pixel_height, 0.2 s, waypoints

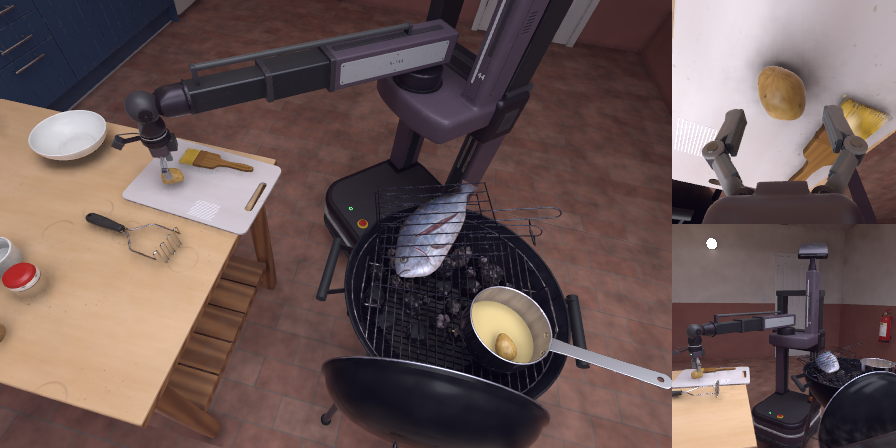R -412 725 698, -1 100 0, -23 0 97, 62. Camera 849, 5 81 59, 100 -6 0

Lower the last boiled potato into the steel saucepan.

R172175096
